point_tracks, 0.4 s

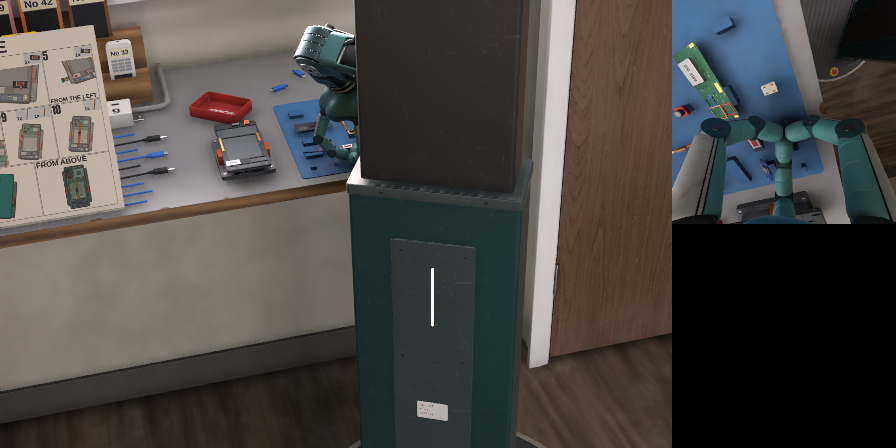R 26 -112 1933, 5 83 55, -59 47 -66, 5, tips 0 -11 136, 9 5 137, -9 5 136. Base. Camera 979, -5 -83 -55
0: (347.5, 96.0, 1.867)
1: (354.5, 155.3, 1.941)
2: (346.1, 161.4, 1.925)
3: (0.000, -0.011, 0.136)
4: (0.009, 0.005, 0.137)
5: (-0.009, 0.005, 0.136)
base: (0.000, 0.000, 0.000)

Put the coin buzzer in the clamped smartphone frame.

0: (347.2, 91.8, 1.862)
1: (353.4, 151.9, 1.935)
2: (346.6, 156.9, 1.922)
3: (0.000, -0.009, 0.135)
4: (0.006, 0.003, 0.135)
5: (-0.006, 0.003, 0.134)
